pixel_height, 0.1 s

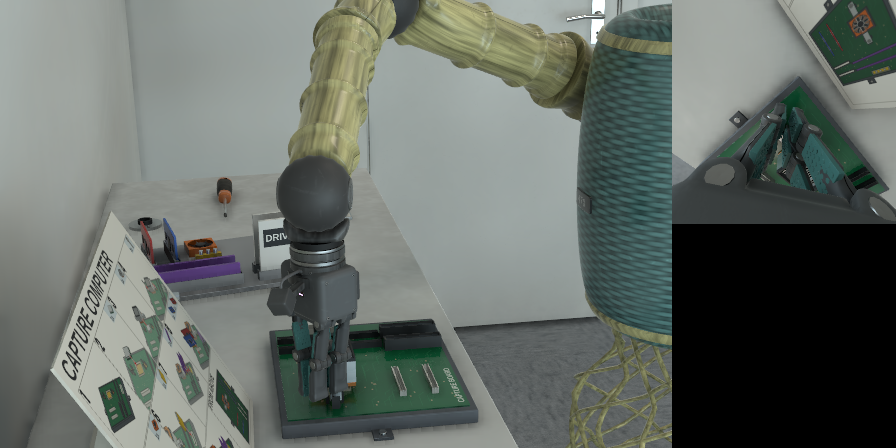R -34 567 1134, 0 100 -1, -62 1 79, 7. Camera 626, -1 31 95, 100 3 0

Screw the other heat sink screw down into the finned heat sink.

R320377058501543500493
